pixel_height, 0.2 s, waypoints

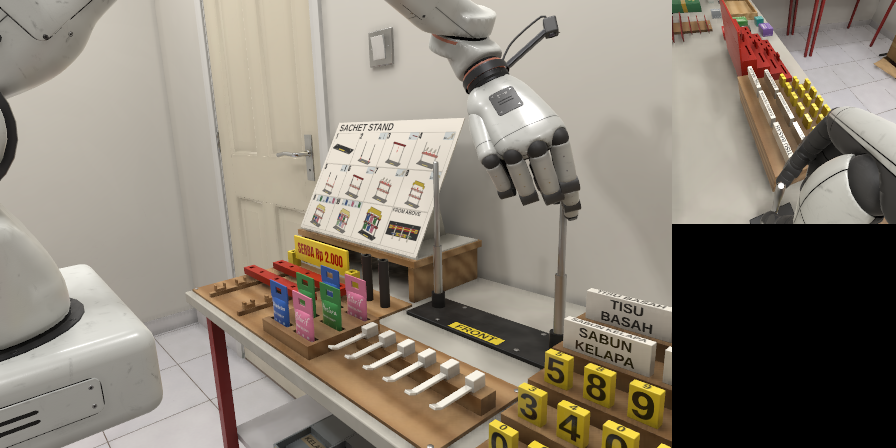R 312 142 676, 42 89 17, -8 22 -97, 17, tips 22 39 176, 22 92 177, 9 62 104, -14 57 93, -30 55 84. Base. Camera 376, -1 22 97, 100 7 0

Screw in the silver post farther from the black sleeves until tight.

R560215212499499498494t500499500i500501500m500500501r500500501l500500501
